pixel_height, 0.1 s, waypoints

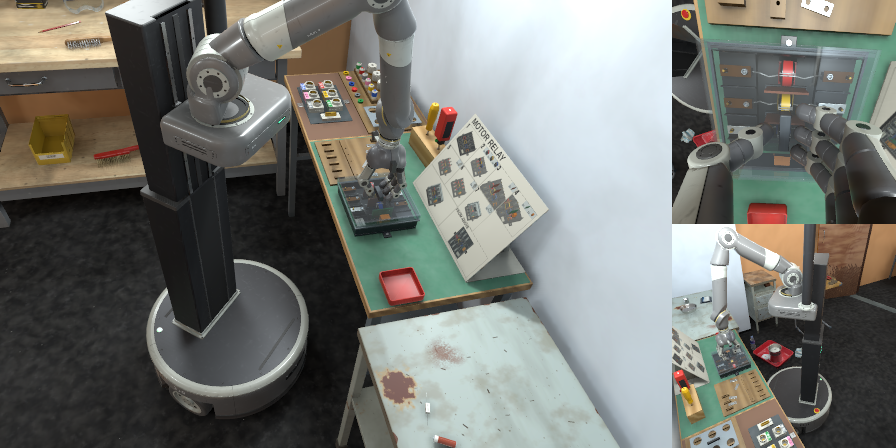R 217 996 1113, 0 100 0, 97 0 26, 25, tips 0 -26 176, 30 23 178, 0 23 178, -30 21 178. Base. Camera 1081, 6 72 69, 100 -9 0

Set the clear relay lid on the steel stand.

R379189084500500500489t500506500i500494500m500494500r500492500 B500500500
